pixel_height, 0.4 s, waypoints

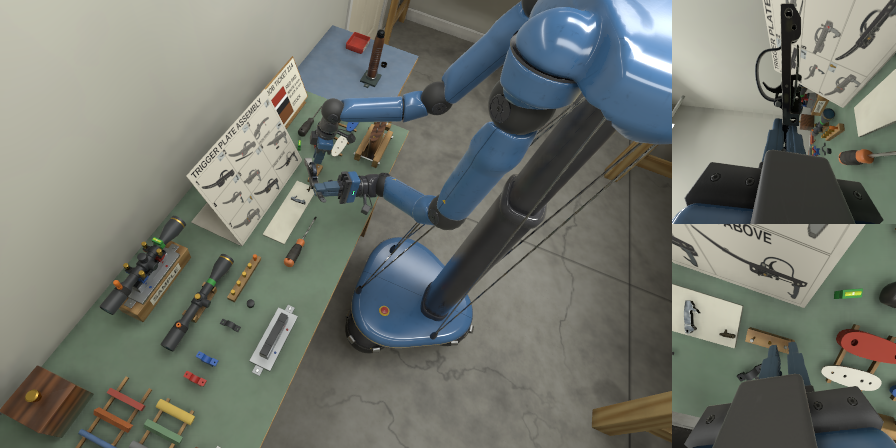R 62 1084 977, -14 99 -1, -8 0 100, 14. L 61 977 752, -95 -13 -27, -8 98 -17, 7. Base. Camera 1150, 10 84 54, 99 -12 0

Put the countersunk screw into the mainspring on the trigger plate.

R316164029 L317189173500500500493 B500500500
